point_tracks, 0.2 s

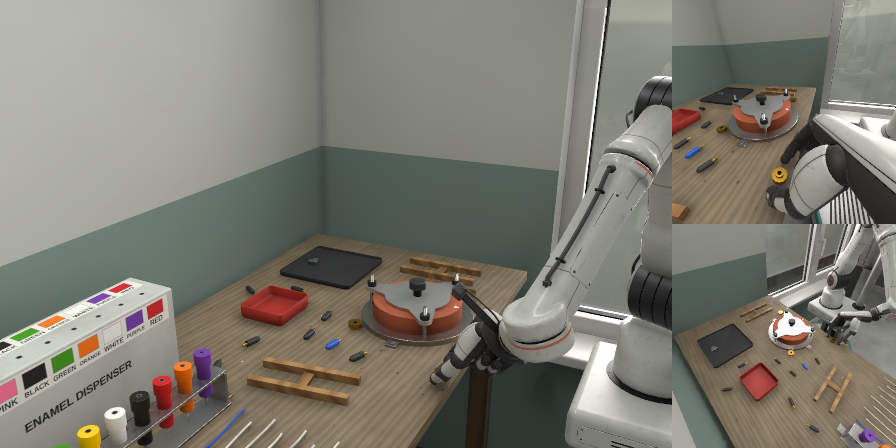R 201 260 1161, -52 66 54, 46 -31 83, 26, tips 24 33 177, 21 100 178, 9 62 105, -14 57 94, -30 55 84. Base. Camera 648, -1 -94 -33
0: (488.1, 328.2, 1.096)
1: (441.0, 372.4, 1.142)
2: (449.1, 359.6, 1.180)
3: (0.024, 0.033, 0.177)
4: (0.021, 0.100, 0.178)
5: (0.009, 0.062, 0.105)
6: (-0.014, 0.057, 0.094)
7: (-0.030, 0.055, 0.084)
base: (0.000, 0.000, 0.000)

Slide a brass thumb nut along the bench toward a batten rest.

0: (487.5, 329.3, 1.098)
1: (441.4, 372.3, 1.147)
2: (448.3, 361.1, 1.180)
3: (0.021, 0.037, 0.176)
4: (0.022, 0.094, 0.178)
6: (-0.014, 0.057, 0.093)
